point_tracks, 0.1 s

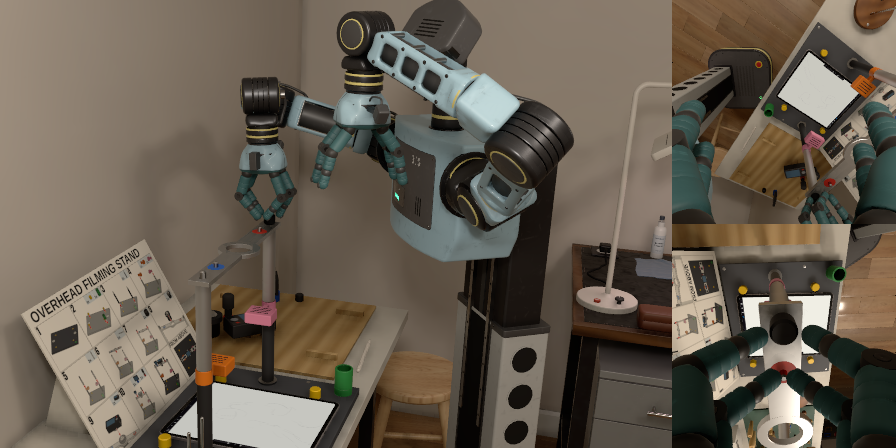R -133 -21 1552, 2 97 25, 96 5 -28, 24, tips 18 -19 129, 19 21 131, -19 10 127, -19 -10 127. L 37 -76 1299, -3 95 30, -95 6 -30, 112, tips 19 66 131, 19 -66 131, -19 -66 131, -19 66 131. Base. Camera 820, 4 -96 -29
0: (261.9, 148.9, 1.521)
1: (254.1, 211.2, 1.558)
2: (275.7, 212.3, 1.546)
3: (0.018, -0.019, 0.129)
4: (0.019, 0.021, 0.131)
5: (-0.019, 0.010, 0.127)
6: (-0.019, -0.010, 0.127)
10: (362.0, 99.2, 1.263)
11: (318.8, 176.7, 1.279)
12: (397.3, 173.2, 1.319)
13: (0.019, 0.066, 0.131)
14: (0.019, -0.066, 0.131)
15: (-0.019, -0.066, 0.131)
16: (-0.019, 0.066, 0.131)
base: (0.000, 0.000, 0.000)

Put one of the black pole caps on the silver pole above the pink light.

0: (260.3, 139.2, 1.534)
1: (248.4, 201.1, 1.573)
2: (278.4, 202.2, 1.558)
3: (0.018, -0.028, 0.131)
4: (0.019, 0.027, 0.131)
5: (-0.019, 0.026, 0.131)
6: (-0.019, -0.026, 0.131)
10: (362.1, 99.4, 1.263)
11: (318.9, 176.9, 1.279)
12: (397.4, 173.4, 1.319)
